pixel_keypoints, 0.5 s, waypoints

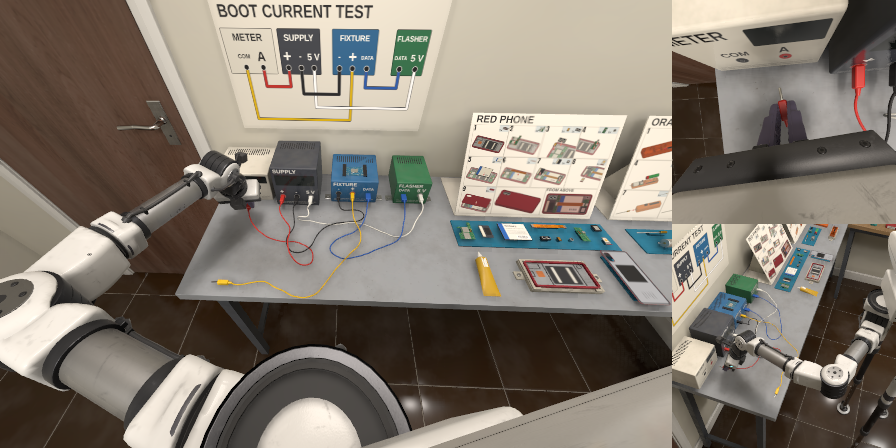R -268 -61 769, -6 26 96, 99 -8 8, 11. Camera 596, 0 -66 -76

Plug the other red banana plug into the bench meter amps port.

R400438531412461528418462525
